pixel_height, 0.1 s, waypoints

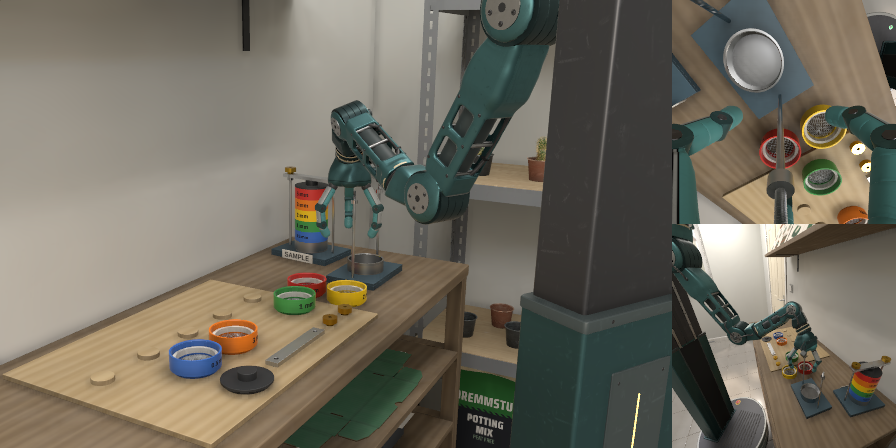R 33 377 1441, 1 100 -3, -1 -3 -100, 91, tips 0 -54 152, 47 27 152, -47 27 152. Base. Camera 509, 0 25 97, 100 -2 0

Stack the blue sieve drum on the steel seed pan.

R330239122501502500501t500500500i500500500m499500500 B500500500
